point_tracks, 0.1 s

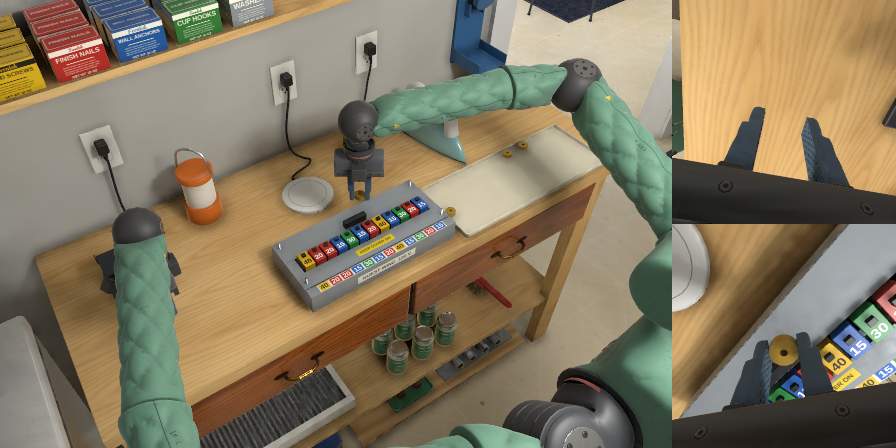R 56 -70 1396, 4 70 72, 100 1 -7, 25. L -340 158 1189, 3 69 72, -54 -60 60, 36. Base. Camera 1066, -3 -69 -72
0: (358.2, 153.3, 1.310)
1: (349.3, 193.0, 1.397)
2: (368.2, 193.2, 1.394)
10: (150.5, 263.3, 1.103)
11: (160.8, 292.6, 1.206)
12: (171.0, 311.5, 1.173)
base: (0.000, 0.000, 0.000)

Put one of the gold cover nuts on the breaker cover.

0: (333.8, 164.5, 1.290)
1: (327.9, 203.6, 1.378)
2: (343.3, 204.6, 1.374)
10: (150.5, 263.6, 1.103)
11: (160.8, 292.8, 1.206)
12: (171.0, 311.7, 1.173)
